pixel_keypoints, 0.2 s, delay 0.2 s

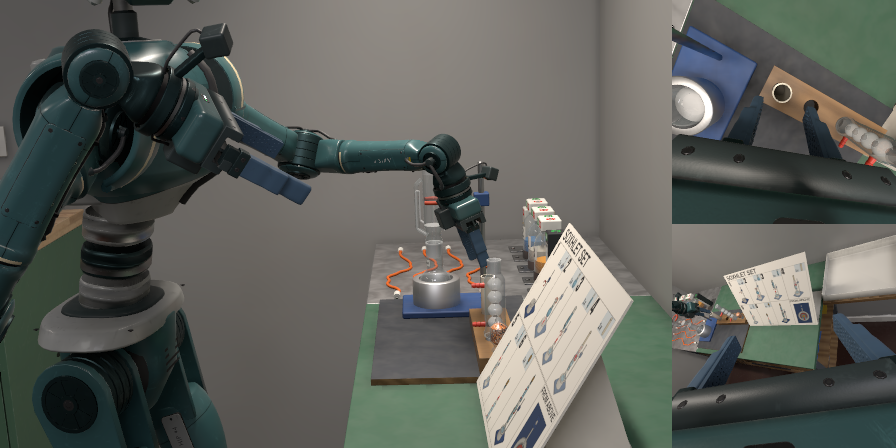R -55 -59 949, 79 40 46, 28 44 -86, 110. L 265 60 1731, 37 89 25, 20 19 -96, 48. Base. Camera 580, -6 -98 -20

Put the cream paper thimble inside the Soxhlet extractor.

L623476505650567507639556503 B500500500
